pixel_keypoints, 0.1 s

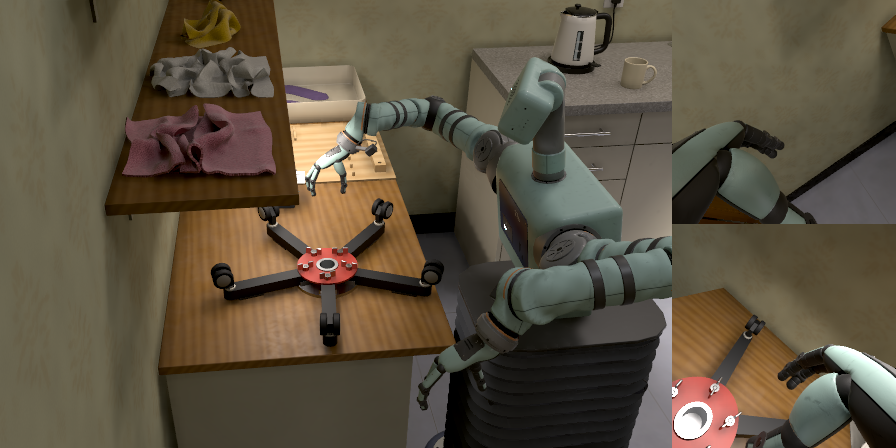R -20 -84 1792, 0 90 44, -99 5 -10, 60, tips 13 3 105, 20 75 106, 5 76 105. L 179 258 1108, 0 84 54, 96 -16 24, 81, tips 13 10 103, 18 -89 104, 3 -90 105. Base. Camera 1123, 0 -84 -54

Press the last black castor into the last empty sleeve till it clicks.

R507373505522434513492442505i500500500m500500500 L622659500644738500584759500t500500500i500500500m500500500 B500500500
